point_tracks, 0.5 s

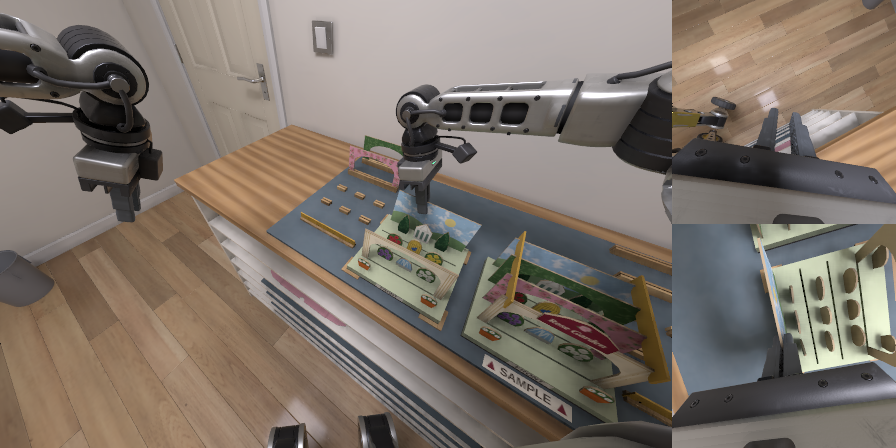R 198 -38 507, 26 80 54, -59 57 -57, 2. L -340 -25 368, -41 71 57, -26 -69 67, 18. Base. Head -6 46. Camera 1299, 0 -70 -72
0: (419.9, 155.0, 0.442)
1: (424.3, 203.6, 0.514)
2: (420.7, 208.8, 0.501)
10: (116.9, 140.7, 0.299)
11: (132.0, 200.8, 0.381)
12: (123.7, 215.7, 0.355)
base: (0.000, 0.000, 0.000)
head: (-0.098, 0.801)

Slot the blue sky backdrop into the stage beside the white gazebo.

0: (414.3, 159.4, 0.454)
1: (421.4, 206.6, 0.522)
2: (418.1, 211.3, 0.511)
10: (117.1, 140.7, 0.299)
11: (132.1, 200.8, 0.381)
12: (123.9, 215.7, 0.356)
